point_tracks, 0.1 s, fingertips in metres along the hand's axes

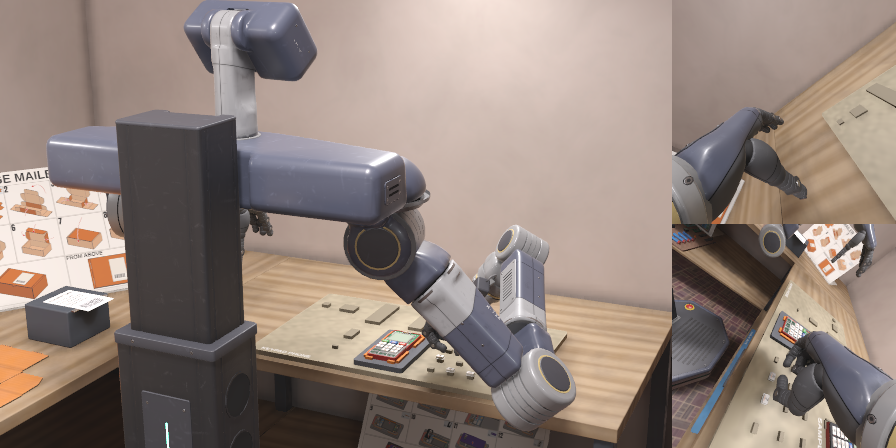R 200 228 1779, 0 96 29, -86 -15 50, 5, tips 17 33 107, 18 61 108, 6 44 74, -10 40 66, -21 39 59. L -166 42 2036, 13 86 49, -43 49 -76, 96, tips 15 12 123, 21 -106 124, 4 -106 125, -13 -107 122, -28 -104 102. Base. Camera 760, -2 -96 -28
0: (452.4, 289.3, 1.745)
1: (456.5, 355.5, 1.773)
2: (443.4, 352.4, 1.785)
3 thumb: (0.017, 0.033, 0.107)
4 index: (0.018, 0.061, 0.108)
5 middle: (0.006, 0.044, 0.074)
6 ring: (-0.010, 0.040, 0.066)
7 little: (-0.021, 0.039, 0.059)
10: (241.3, 190.9, 1.978)
11: (237.3, 258.9, 1.992)
12: (265.8, 229.4, 2.080)
13 thumb: (0.015, 0.012, 0.123)
14 index: (0.021, -0.106, 0.124)
15 middle: (0.004, -0.106, 0.125)
16 ring: (-0.013, -0.107, 0.122)
17 little: (-0.028, -0.104, 0.102)
base: (0.000, 0.000, 0.000)

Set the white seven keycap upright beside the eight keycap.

0: (473.0, 294.7, 1.728)
1: (473.7, 361.1, 1.759)
2: (460.4, 357.5, 1.771)
3 thumb: (0.017, 0.032, 0.106)
5 middle: (0.006, 0.044, 0.075)
6 ring: (-0.010, 0.041, 0.066)
10: (241.5, 190.8, 1.977)
11: (237.4, 258.8, 1.991)
12: (265.9, 229.3, 2.080)
